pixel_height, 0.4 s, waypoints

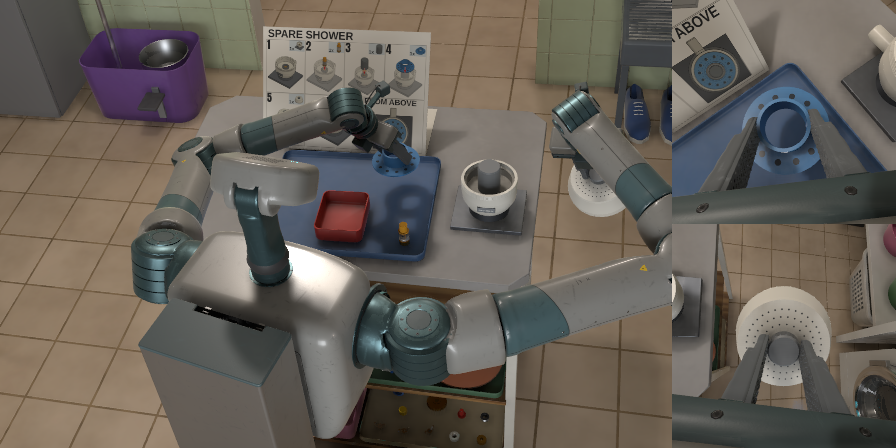R 384 1296 1420, 29 88 38, 92 -15 -35, 37. L -17 1413 1669, 35 85 40, 76 -1 -65, 58. Base. Camera 1537, -8 70 71, 99 11 0

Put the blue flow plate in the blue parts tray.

R597171241500500500490 L389177043500490501490 B500500500
